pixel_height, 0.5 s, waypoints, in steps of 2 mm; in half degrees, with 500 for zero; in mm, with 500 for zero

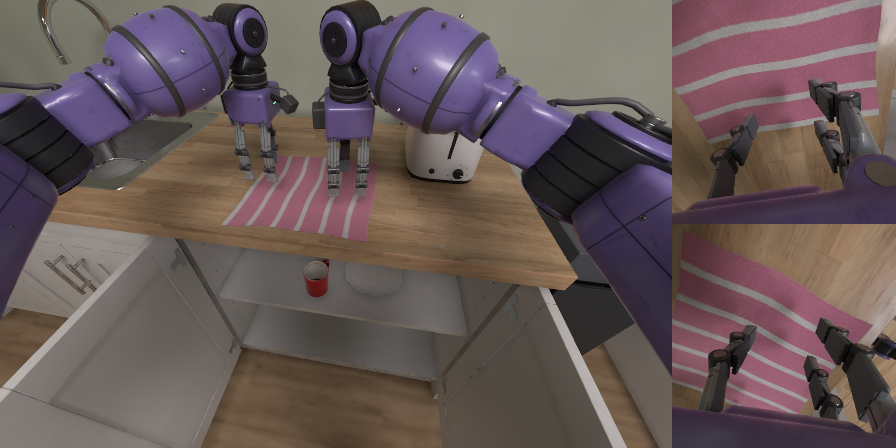R 20 301 477, 0 100 10, 4 10 -99, 71. L -159 308 538, 0 100 0, -17 0 -99, 72. Camera 1283, 0 68 73, 100 0 0

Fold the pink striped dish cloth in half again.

R352170488489524501500 L266162488500500500500
